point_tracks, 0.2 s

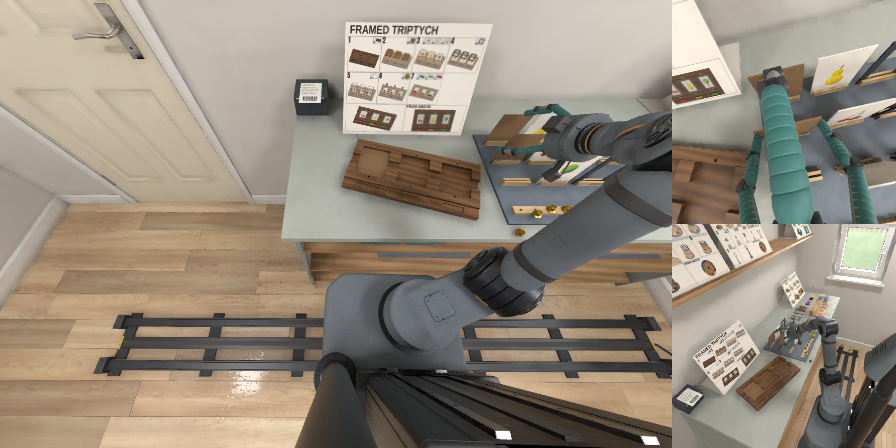R 549 -258 666, 1 -38 93, 86 -46 -19, 113. Base. Camera 565, 0 -47 -89
0: (556.4, 137.0, 0.555)
1: (497.2, 148.0, 0.679)
2: (543.0, 123.9, 0.653)
base: (0.000, 0.000, 0.000)

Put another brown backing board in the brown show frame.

0: (556.4, 137.1, 0.555)
1: (499.0, 147.1, 0.678)
2: (541.1, 124.9, 0.654)
